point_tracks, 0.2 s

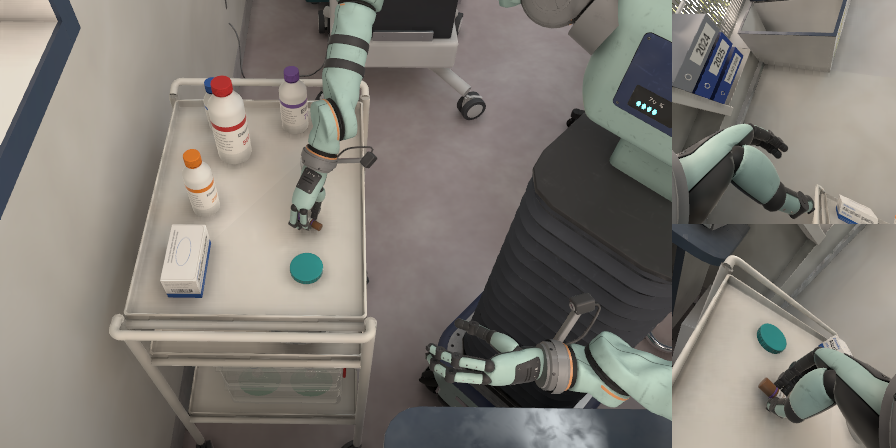R -50 -6 1098, 0 58 82, -58 66 -47, 10, tips 13 26 105, 17 49 105, 4 50 105. L 145 147 753, -79 -32 53, 62 -35 70, 61, tips 13 -2 105, 18 -76 106, 4 -76 105. Camera 1711, 0 -58 -82
0: (305.5, 178.9, 1.000)
1: (313.3, 214.7, 1.105)
2: (303.5, 225.4, 1.091)
3: (0.013, 0.026, 0.105)
4: (0.017, 0.049, 0.105)
5: (0.004, 0.050, 0.105)
10: (539.0, 381.5, 0.690)
11: (462.9, 322.9, 0.782)
12: (432.5, 353.8, 0.725)
13: (0.013, -0.002, 0.105)
14: (0.018, -0.076, 0.106)
15: (0.004, -0.076, 0.105)

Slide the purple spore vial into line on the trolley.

0: (305.3, 180.3, 1.004)
1: (311.4, 217.5, 1.106)
2: (304.9, 224.6, 1.097)
3: (0.014, 0.039, 0.101)
4: (0.017, 0.041, 0.103)
5: (0.004, 0.047, 0.104)
10: (538.9, 381.7, 0.690)
11: (462.7, 323.1, 0.782)
12: (432.4, 354.0, 0.725)
